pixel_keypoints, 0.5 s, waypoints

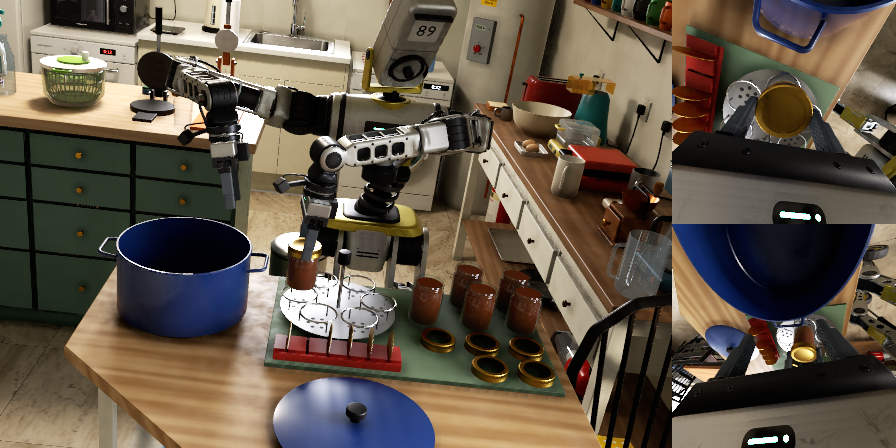R -213 -52 1504, 9 97 21, -2 -21 98, 86. L -65 47 1554, -23 90 37, -12 -40 91, 71. Base. Camera 817, 12 -91 -39

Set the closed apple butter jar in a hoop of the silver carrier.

R389374500 L480473508466536505468562510
